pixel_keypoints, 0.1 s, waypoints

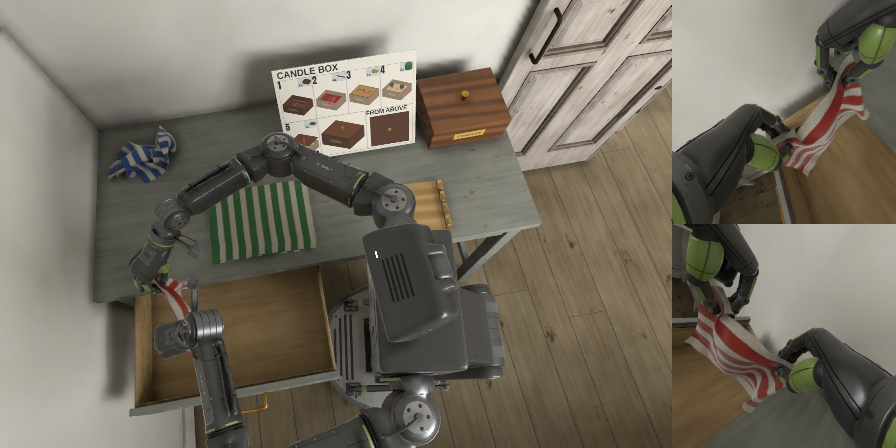R -447 153 1092, -7 53 84, -67 60 -44, 0, tips 17 44 122, 24 59 125, 6 59 124, -10 43 56, -22 42 51. L -372 268 1044, 0 30 95, 98 -17 6, 0, tips 17 -43 121, 24 -58 125, 5 -56 124, -10 -42 56, -22 -42 51. Base. Camera 2052, -2 -36 -93

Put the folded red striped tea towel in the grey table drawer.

R311562502328589502319599499t500519490i497485494m500491495r500499501l500500500 L323667499347669499339671500t501481491i498513495m500510495r500500500l501501501 B500500500
